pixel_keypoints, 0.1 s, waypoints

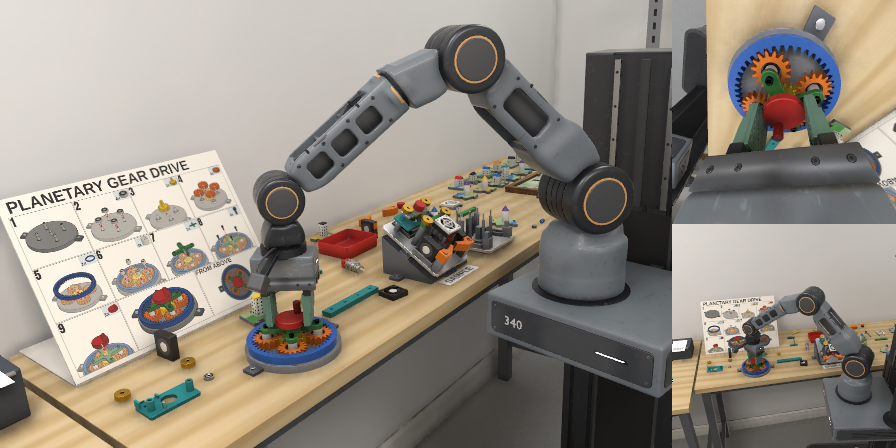R -71 140 996, 7 95 30, -99 3 12, 47. Base. Camera 482, -7 -95 -29

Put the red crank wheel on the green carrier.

R446525500478633500429635501
